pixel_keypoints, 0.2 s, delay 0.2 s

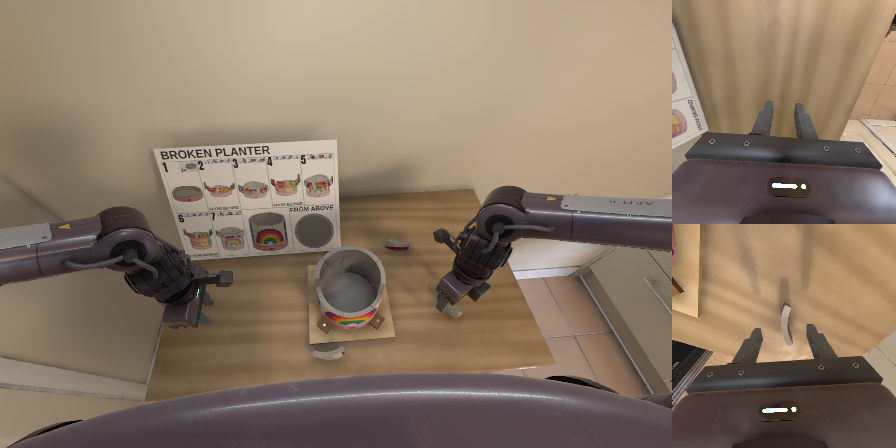R 270 171 659, 5 63 78, 82 -47 33, 64. L -284 191 622, 0 57 82, 7 82 -57, 30. Base. Camera 702, 0 -57 -82

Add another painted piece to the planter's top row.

R631570501603623502626595499 L346598500368646500372612500 B500500500
